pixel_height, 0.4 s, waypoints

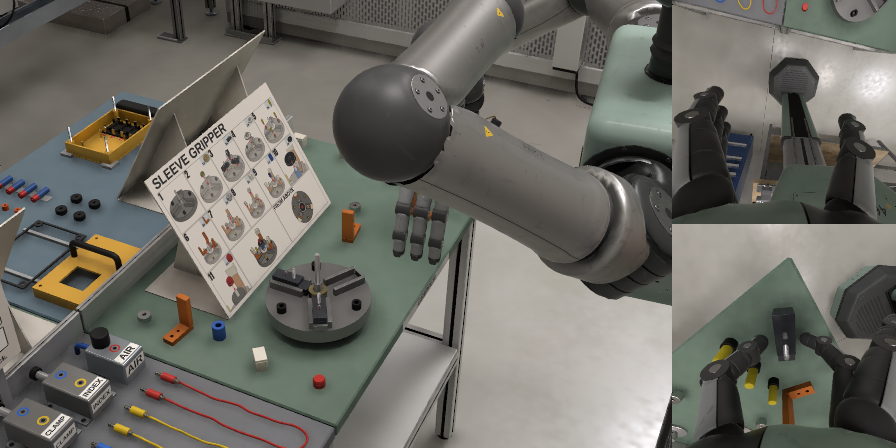R 270 1088 1665, 2 100 -2, 56 -3 -83, 36, tips 0 -28 145, 23 103 129, 0 26 146, -23 103 129. L 121 679 955, 0 100 0, 34 0 94, 126, tips 0 76 145, 23 -74 147, 0 -74 147, -23 -74 147. Base. Camera 1119, 0 59 81, 100 1 0

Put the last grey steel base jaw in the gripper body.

R460181027500500500478t500510499i500500500m500488499r500500500 L432215439 B500500500
